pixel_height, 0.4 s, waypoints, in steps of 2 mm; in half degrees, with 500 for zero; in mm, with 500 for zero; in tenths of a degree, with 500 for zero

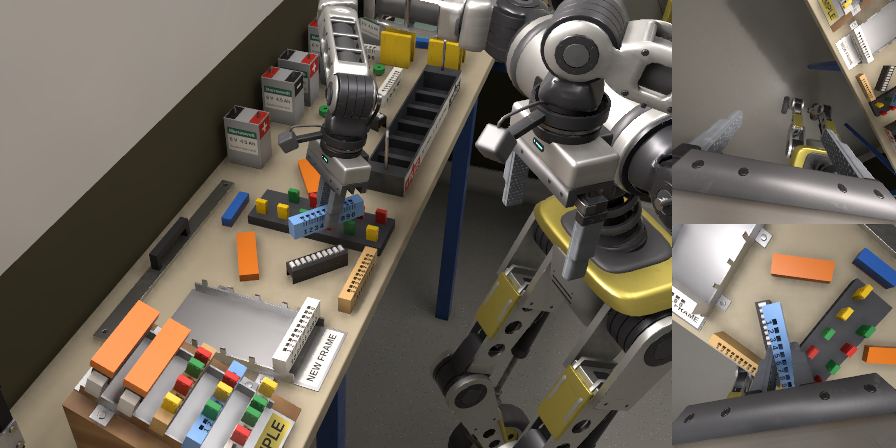R -18 789 970, -18 98 -9, -48 -1 88, 19. L 206 513 608, 0 100 0, -32 0 95, 110. Base. Camera 1735, 0 64 77, 100 0 0

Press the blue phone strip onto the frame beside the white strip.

R292275471499444500481 L542228611500500500500
